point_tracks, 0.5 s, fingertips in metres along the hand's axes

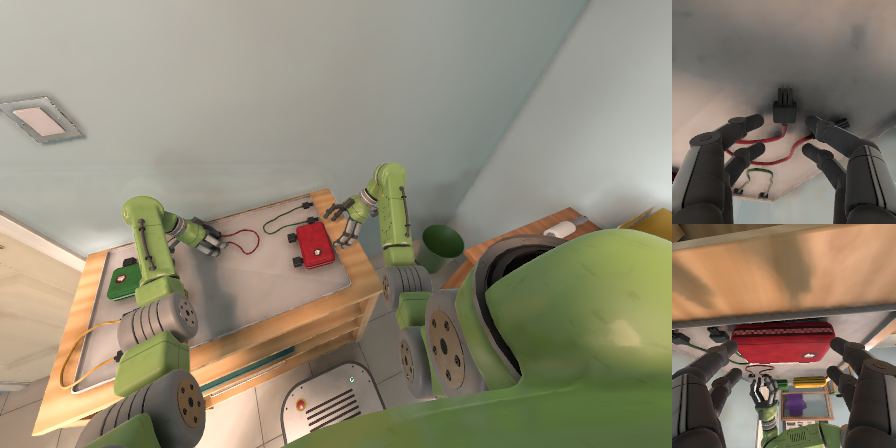R -3 20 765, -62 62 49, 29 75 -59, 103, tips 18 -59 147, 18 60 147, -18 59 146, -18 -59 146. L -421 66 793, 27 37 89, -69 -56 45, 45, tips 19 31 147, 18 -30 146, -18 -30 147, -18 30 146. Base. Head -22 52. Camera 701, 0 -62 -79
0: (357.7, 205.9, 0.707)
1: (329.3, 215.7, 0.801)
2: (339.6, 243.4, 0.729)
3 thumb: (0.018, -0.059, 0.147)
4 index: (0.018, 0.060, 0.147)
5 middle: (-0.018, 0.059, 0.146)
6 ring: (-0.018, -0.059, 0.146)
10: (186.9, 230.1, 0.686)
11: (212.0, 236.2, 0.807)
12: (220.4, 247.3, 0.778)
13 thumb: (0.019, 0.031, 0.147)
14 index: (0.018, -0.030, 0.146)
15 middle: (-0.018, -0.030, 0.147)
16 ring: (-0.018, 0.030, 0.146)
base: (0.000, 0.000, 0.000)
head: (-0.378, 0.905)

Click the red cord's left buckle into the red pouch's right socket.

0: (357.8, 206.0, 0.707)
1: (329.4, 215.7, 0.801)
2: (339.7, 243.5, 0.729)
5 middle: (-0.018, 0.060, 0.146)
6 ring: (-0.018, -0.060, 0.146)
10: (188.8, 232.1, 0.694)
11: (213.3, 237.9, 0.815)
12: (221.5, 248.7, 0.787)
13 thumb: (0.019, 0.027, 0.147)
14 index: (0.018, -0.028, 0.146)
15 middle: (-0.018, -0.027, 0.147)
16 ring: (-0.018, 0.028, 0.146)
